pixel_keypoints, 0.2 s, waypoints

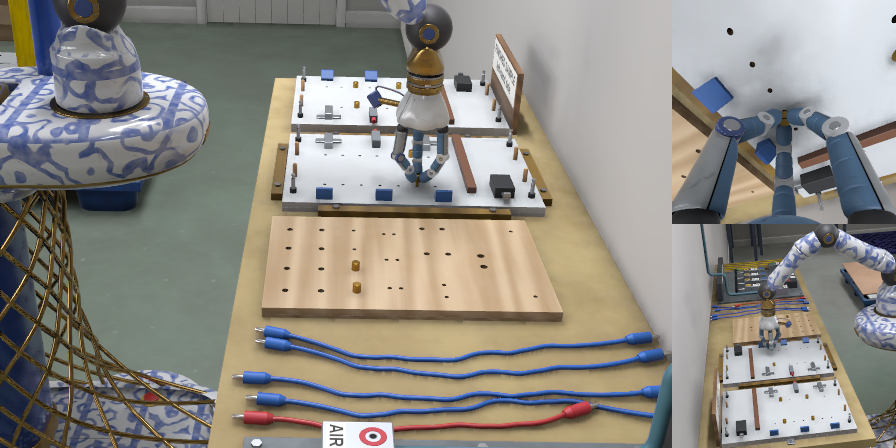R 140 -87 1541, -2 88 47, 87 -21 45, 6, tips 0 -11 147, 11 6 147, -9 5 147. Base. Camera 681, 2 -88 -47

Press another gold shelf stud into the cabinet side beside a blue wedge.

R585328501576428502586424500t500510495i487492492m512493493 B500500500
